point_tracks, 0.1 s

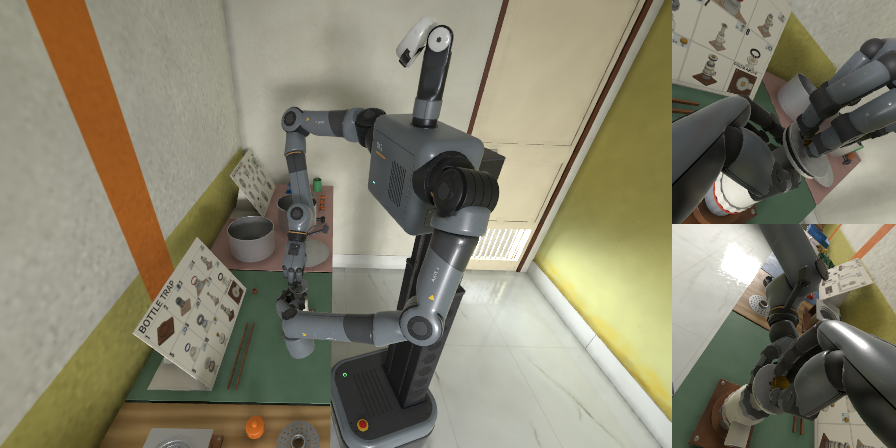R -124 190 1008, -2 85 53, -17 52 -83, 14, tips 16 32 123, 25 62 124, 6 62 124, -13 41 57. L -130 237 1037, 36 -35 87, 93 5 -37, 13, tips 16 -25 123, 25 -65 124, 6 -45 63, -14 -43 57. Base. Camera 930, 4 -84 -54
0: (296.2, 251.4, 0.944)
1: (299.4, 276.6, 1.022)
2: (296.6, 283.5, 0.994)
3: (0.016, 0.032, 0.123)
4: (0.025, 0.062, 0.124)
5: (0.006, 0.062, 0.124)
6: (-0.013, 0.041, 0.057)
10: (279.0, 313.1, 0.933)
11: (301.5, 292.6, 1.031)
12: (293.0, 291.3, 1.043)
13: (0.016, -0.025, 0.123)
14: (0.025, -0.065, 0.124)
15: (0.006, -0.045, 0.063)
16: (-0.014, -0.043, 0.057)
base: (0.000, 0.000, 0.000)

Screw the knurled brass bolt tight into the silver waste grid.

0: (296.9, 251.4, 0.946)
1: (300.1, 278.4, 1.017)
2: (295.8, 281.6, 1.002)
3: (0.018, 0.045, 0.119)
4: (0.024, 0.056, 0.122)
5: (0.006, 0.056, 0.122)
10: (279.0, 313.1, 0.933)
11: (299.8, 292.4, 1.033)
12: (294.6, 291.6, 1.041)
13: (0.019, -0.038, 0.120)
14: (0.024, -0.054, 0.121)
15: (0.006, -0.044, 0.064)
